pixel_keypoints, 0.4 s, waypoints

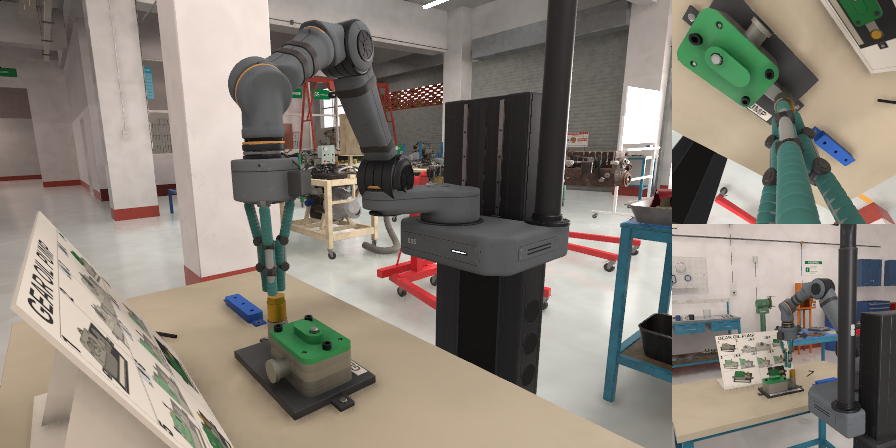R -100 97 636, 3 98 19, -85 13 -51, 9. Base. Camera 1139, -3 -98 -19

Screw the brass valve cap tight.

R434489534449586566427606502 B500500500
